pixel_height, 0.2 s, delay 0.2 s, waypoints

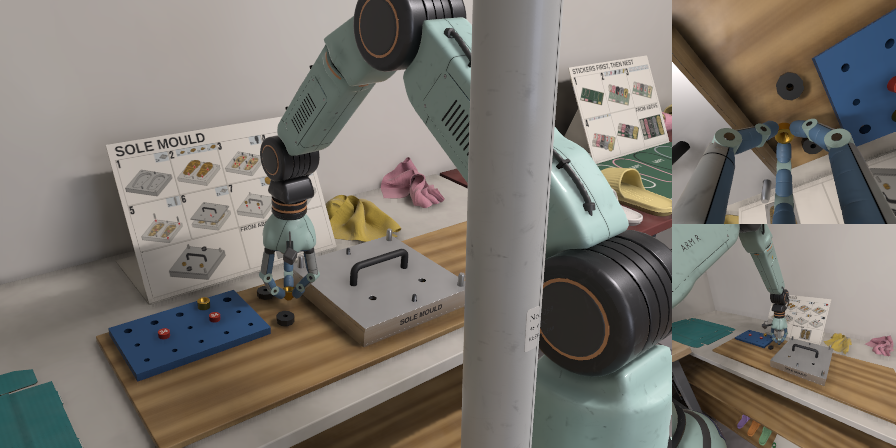R -65 605 971, -1 100 0, -90 -1 43, 17, tips 0 -16 147, 14 8 147, -15 9 146. Base. Camera 657, 1 44 90, 100 -3 0

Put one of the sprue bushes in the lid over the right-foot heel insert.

R306258110501477499485t500508496i489494494m509494495 B500500500
